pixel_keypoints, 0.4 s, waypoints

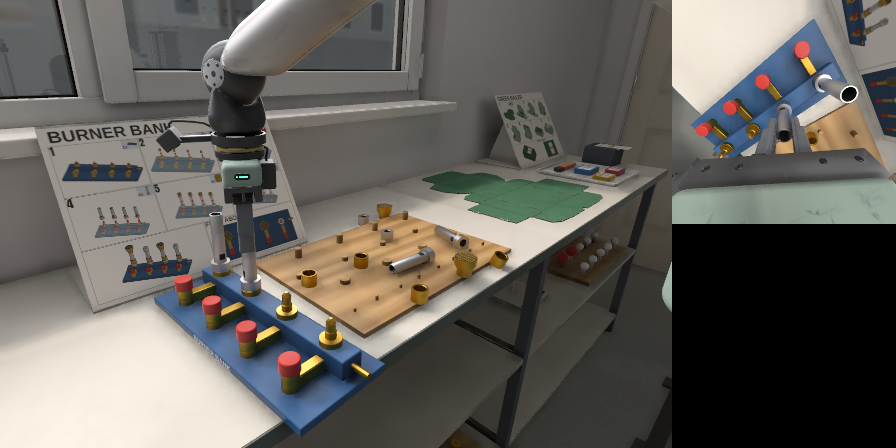R -128 23 578, -1 93 36, -24 -35 91, 19. Base. Camera 358, 1 -93 -36

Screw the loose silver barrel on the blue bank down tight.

R404398500410526515411518486 B500500500
